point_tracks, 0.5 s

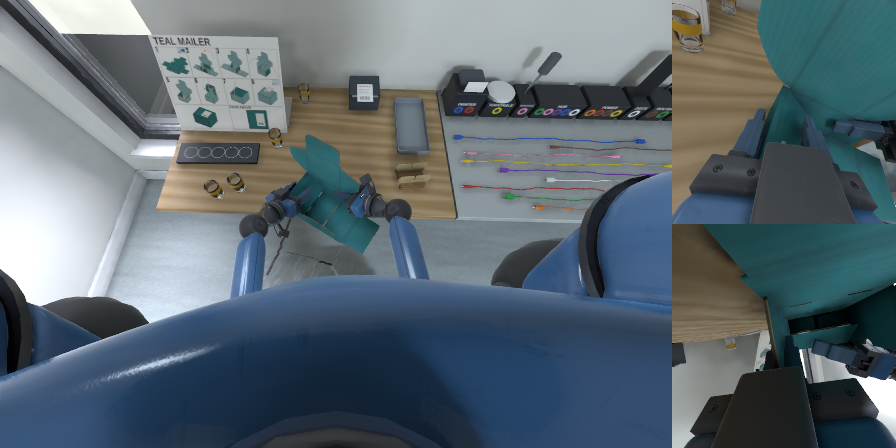R 9 -103 826, -72 -31 62, -59 75 -31, 7. L -114 -114 820, 48 -56 68, 88 31 -37, 52. Base. Camera 1563, 0 -37 -93
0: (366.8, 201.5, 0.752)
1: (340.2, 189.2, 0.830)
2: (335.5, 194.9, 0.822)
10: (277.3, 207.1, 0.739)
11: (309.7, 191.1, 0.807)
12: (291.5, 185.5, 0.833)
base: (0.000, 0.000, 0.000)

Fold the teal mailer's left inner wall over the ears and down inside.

0: (366.1, 201.6, 0.754)
1: (338.9, 190.2, 0.831)
2: (335.4, 194.5, 0.825)
10: (278.2, 204.1, 0.737)
11: (306.8, 196.2, 0.831)
12: (290.9, 187.1, 0.841)
